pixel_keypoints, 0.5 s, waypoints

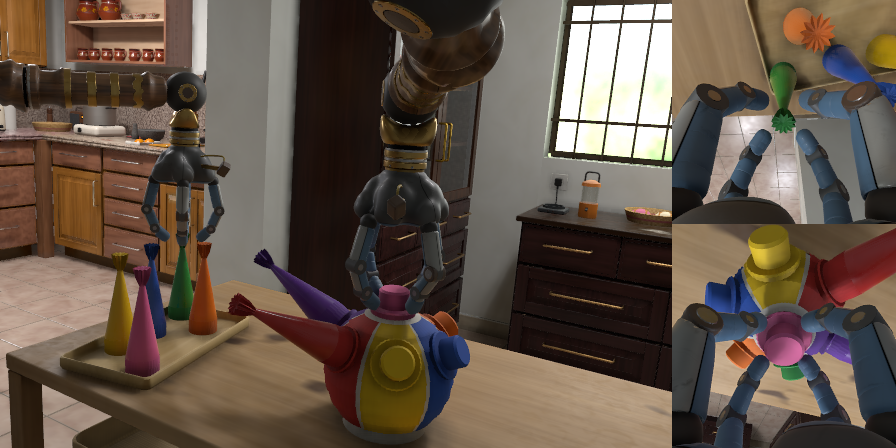R 85 101 882, -6 98 19, -57 -19 80, 58, tips 0 -39 179, 39 0 179, 0 39 179, -40 0 179. L -314 18 1253, -6 98 19, 20 20 -96, 52, tips 0 36 179, 36 0 179, 0 -36 178, -35 0 179. Camera 466, 6 -98 -19

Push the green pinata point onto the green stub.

R564481500571611509545593492t500510500i491500500m500490500r508500500 L348490514347581519348568510t500494500i493500500m500506501r507500500
